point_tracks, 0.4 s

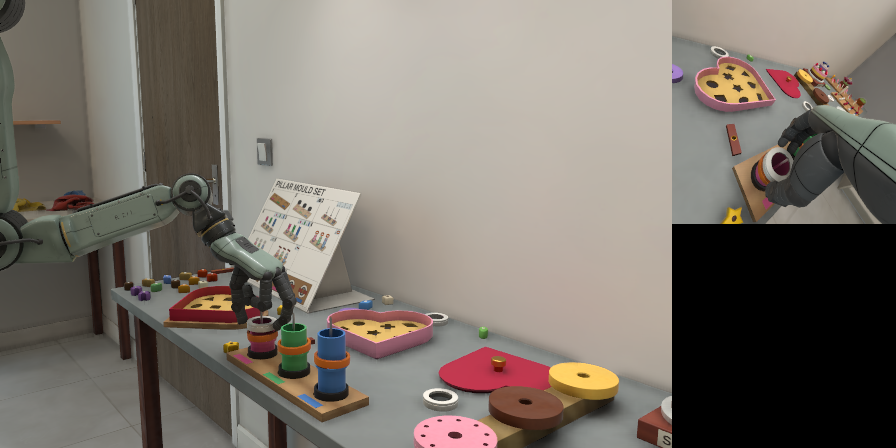R -140 175 1169, 2 98 18, 94 5 -35, 59, tips 19 17 149, 31 95 150, 8 95 150, -13 48 79. Base. Camera 1262, -1 -98 -17
0: (257.8, 253.9, 1.148)
1: (241.6, 314.0, 1.183)
2: (279.5, 318.2, 1.156)
3: (0.019, 0.017, 0.149)
4: (0.031, 0.095, 0.150)
5: (0.008, 0.095, 0.150)
6: (-0.013, 0.048, 0.079)
base: (0.000, 0.000, 0.000)

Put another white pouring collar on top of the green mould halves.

0: (263.4, 236.8, 1.146)
1: (247.5, 297.5, 1.181)
2: (284.6, 301.3, 1.154)
4: (0.030, 0.094, 0.150)
5: (0.008, 0.094, 0.150)
6: (-0.013, 0.048, 0.080)
